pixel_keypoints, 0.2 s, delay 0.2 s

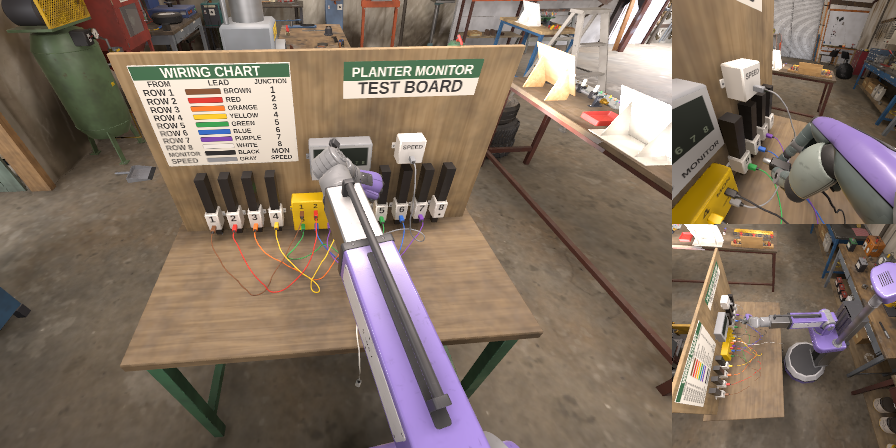R 89 -99 904, -3 27 96, 100 -2 4, 0, tips 17 39 121, 16 62 122, 7 33 70, -8 29 64, -17 31 56. Base. Camera 1692, 0 -74 -67

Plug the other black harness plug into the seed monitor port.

R509408535506435532513434531t503526487i505472490m500499499r500500498l501500500 B500500500
